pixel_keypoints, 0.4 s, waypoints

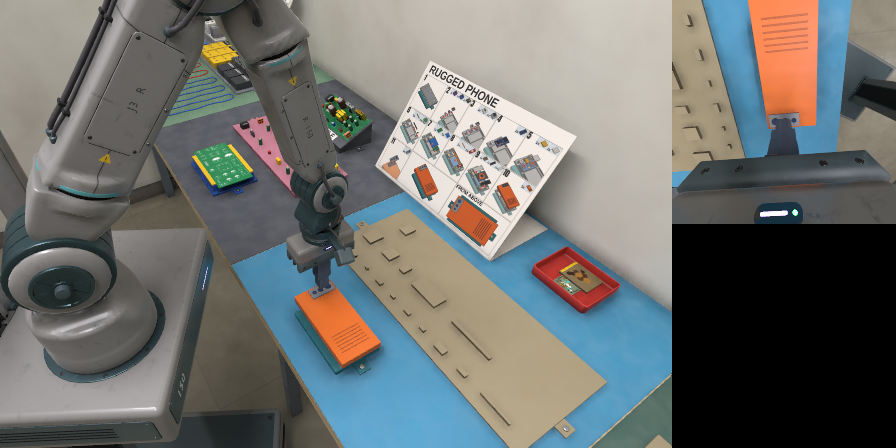R -26 105 842, 0 74 67, -85 36 -39, 0. Base. Camera 1523, 0 -74 -68

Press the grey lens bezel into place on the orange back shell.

R483485404498554423470572404 B500500500
